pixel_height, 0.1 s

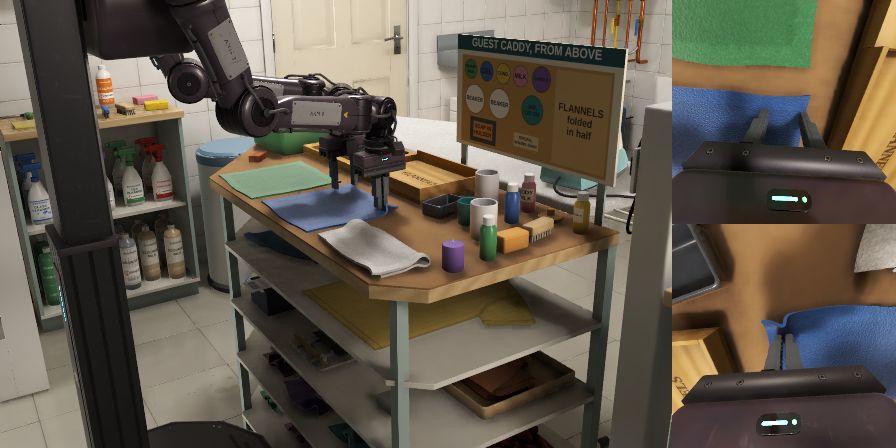R 80 508 1535, 1 100 1, -87 1 -48, 4. L 0 505 1696, 0 100 0, 88 0 48, 44. Base. Camera 528, -1 34 94, 100 4 0

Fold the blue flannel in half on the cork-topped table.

R379203016499500501496 L344183019 B500500500
